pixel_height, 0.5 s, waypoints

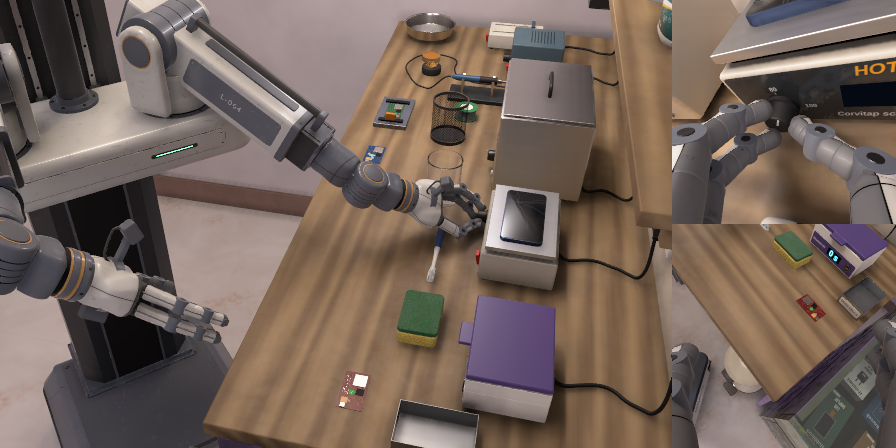R -202 649 670, 70 64 33, 59 -24 -77, 126, tips 0 -75 146, 12 74 147, -12 74 147. L 259 825 1088, 88 44 18, -2 42 -91, 7, tips 0 12 144, 12 -17 146, -12 -9 145. Camera 852, -1 61 79, 100 1 0

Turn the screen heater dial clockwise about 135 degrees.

R186304203500500500500 L474215029520500494493t500476487i500522490m500513494
